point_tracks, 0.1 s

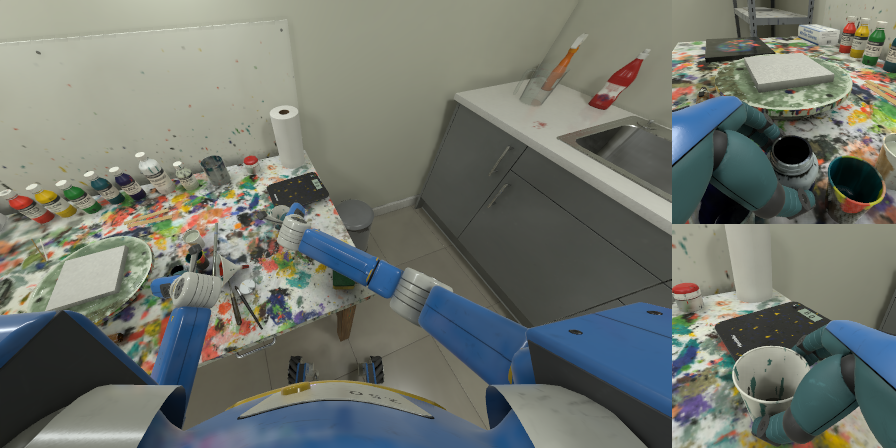R -177 -16 768, -57 23 79, 47 -70 54, 55, tips 15 12 125, 20 82 125, 4 81 126. L -439 148 640, -23 -4 97, 94 -27 21, 46, tips 15 -15 125, 21 -75 125, 4 -76 126. Base. Head 0 52. Camera 651, 0 -62 -79
0: (298.7, 208.5, 0.673)
1: (276.7, 226.1, 0.748)
2: (289.5, 211.1, 0.788)
3: (0.015, 0.012, 0.125)
4: (0.020, 0.082, 0.125)
5: (0.004, 0.081, 0.126)
10: (159.0, 288.0, 0.523)
11: (193.9, 271.0, 0.647)
12: (168.8, 278.4, 0.633)
13: (0.015, -0.015, 0.125)
14: (0.021, -0.075, 0.125)
15: (0.004, -0.076, 0.126)
base: (0.000, 0.000, 0.000)
head: (-0.002, 0.906)

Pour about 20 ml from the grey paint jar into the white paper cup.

0: (298.7, 208.5, 0.673)
1: (276.7, 226.0, 0.748)
2: (289.4, 211.2, 0.787)
3: (0.015, 0.013, 0.125)
4: (0.022, 0.082, 0.125)
5: (0.004, 0.080, 0.125)
10: (145.2, 278.5, 0.490)
11: (184.3, 263.4, 0.612)
12: (163.7, 268.0, 0.604)
13: (0.016, -0.025, 0.123)
14: (0.020, -0.069, 0.125)
15: (0.004, -0.072, 0.125)
head: (-0.003, 0.907)
